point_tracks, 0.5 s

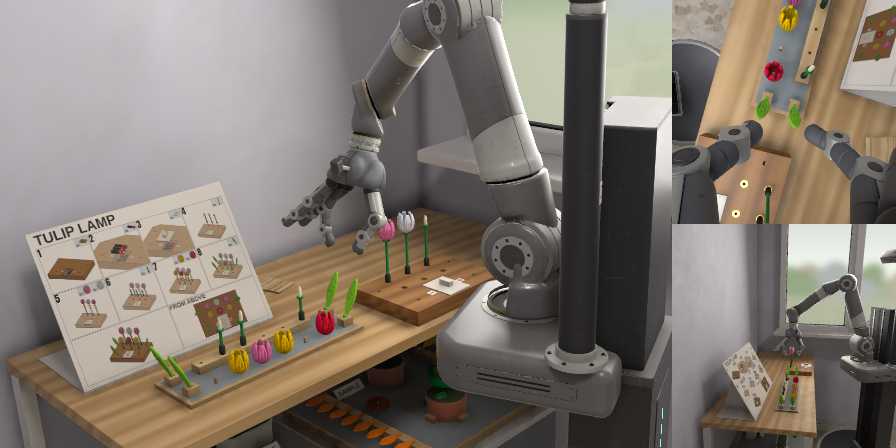R 17 29 1844, -20 98 7, -82 -21 53, 44, tips 0 -35 176, 30 121 160, 0 32 179, -30 124 157. Base. Camera 1608, -6 -94 -33
0: (356.3, 177.9, 1.836)
1: (357.2, 241.4, 1.827)
2: (330.5, 234.3, 1.861)
3: (0.000, -0.035, 0.176)
4: (0.030, 0.121, 0.160)
5: (0.000, 0.032, 0.179)
6: (-0.030, 0.124, 0.157)
base: (0.000, 0.000, 0.000)

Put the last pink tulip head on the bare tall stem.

0: (323.2, 211.8, 1.756)
1: (315.8, 277.9, 1.747)
2: (294.1, 267.1, 1.791)
4: (0.030, 0.126, 0.157)
5: (0.000, 0.032, 0.178)
